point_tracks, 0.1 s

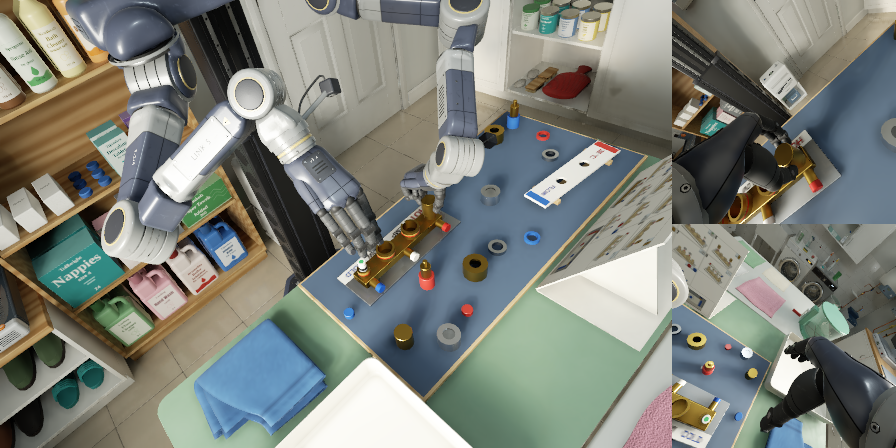R 21 -2 667, 22 66 72, 64 45 -62, 96, tips 15 -12 123, 21 106 124, 4 106 125, -13 107 122, -28 104 102. L 211 -48 957, 22 67 71, 53 54 -66, 29, tips 16 -24 125, 24 -69 125, 6 -68 125, -10 -43 56, -22 -42 51. Base. Camera 780, -22 -66 -71
0: (331.1, 163.9, 0.581)
1: (325.4, 205.9, 0.703)
2: (373.9, 239.1, 0.631)
3: (0.015, -0.012, 0.123)
4: (0.021, 0.106, 0.124)
5: (0.004, 0.106, 0.125)
6: (-0.013, 0.107, 0.122)
7: (-0.028, 0.104, 0.102)
10: (424.3, 161.0, 0.872)
11: (435.1, 207.2, 0.941)
12: (420.6, 196.4, 0.974)
13: (0.016, -0.024, 0.125)
14: (0.024, -0.069, 0.125)
15: (0.006, -0.068, 0.125)
16: (-0.010, -0.043, 0.056)
17: (-0.022, -0.042, 0.051)
base: (0.000, 0.000, 0.000)

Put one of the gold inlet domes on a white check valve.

0: (331.2, 163.9, 0.581)
1: (325.6, 205.9, 0.703)
2: (374.0, 239.1, 0.631)
10: (424.4, 161.2, 0.872)
11: (437.4, 206.5, 0.942)
12: (418.5, 197.4, 0.974)
13: (0.016, -0.022, 0.125)
14: (0.024, -0.072, 0.125)
15: (0.006, -0.071, 0.125)
16: (-0.011, -0.042, 0.056)
